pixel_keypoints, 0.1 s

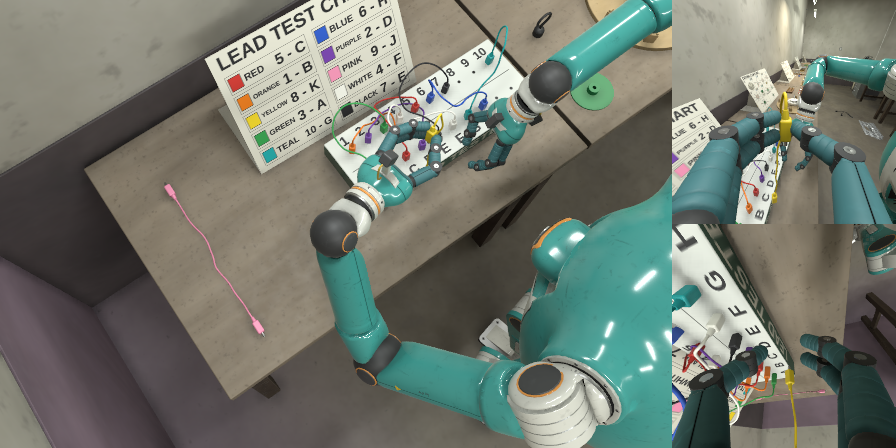R 279 -148 1348, -41 43 81, 33 89 -30, 35, tips 0 -27 145, 12 26 147, -12 26 147. L 148 -142 1076, 64 -67 38, 76 62 -21, 9, tips 0 15 145, 12 -11 147, -12 -11 146. Base. Camera 1351, 0 -32 -95

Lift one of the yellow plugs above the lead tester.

R671342500630375499639406501t500500500i500500500m500500500 L546421510600363508591351506t500490496i500509496m500508497 B500500500
